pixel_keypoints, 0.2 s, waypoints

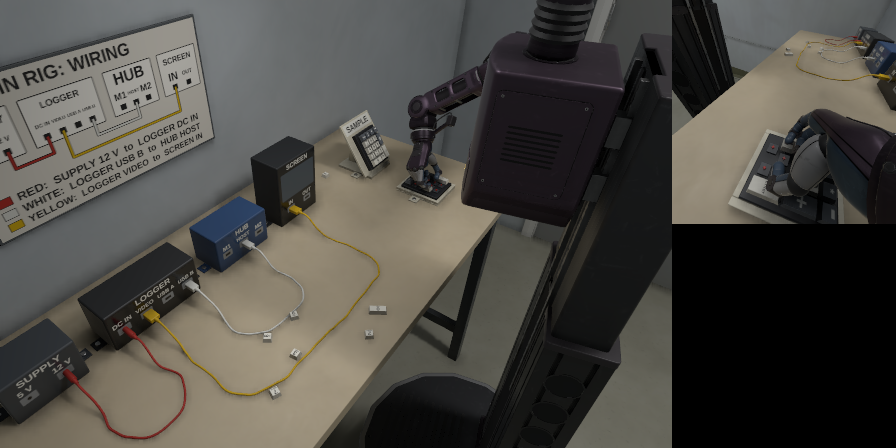R 259 -105 1246, 46 81 35, -63 58 -51, 15, tips 14 19 90, 15 58 89, 5 36 62, -8 34 55, -18 33 50. Base. Camera 730, 0 -78 -63

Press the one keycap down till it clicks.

R579386505601438507593450504t500500500i500502503m500500500r500500499l500500500 B500500500
